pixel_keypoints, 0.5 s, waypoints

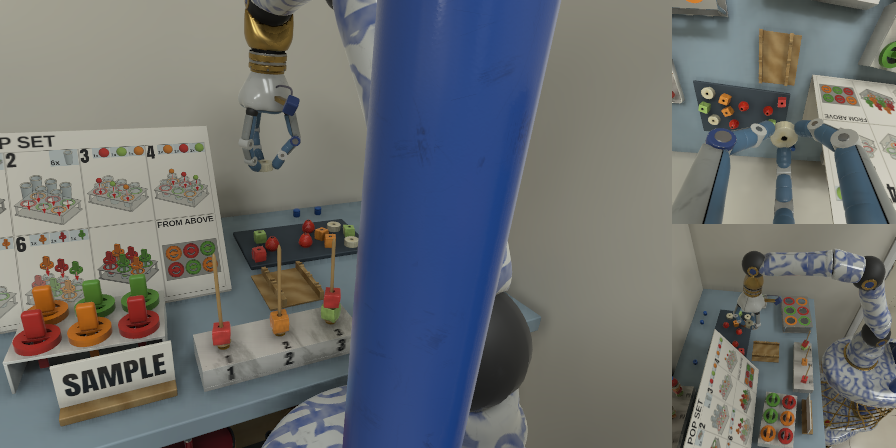R -125 -111 784, -10 89 44, -99 -8 -7, 27, tips 0 -20 146, 19 11 147, -19 11 146. Base. Camera 438, 5 -92 -40

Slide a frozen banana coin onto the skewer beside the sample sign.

R394313223406450241383446246t500503499i496498499m504498499
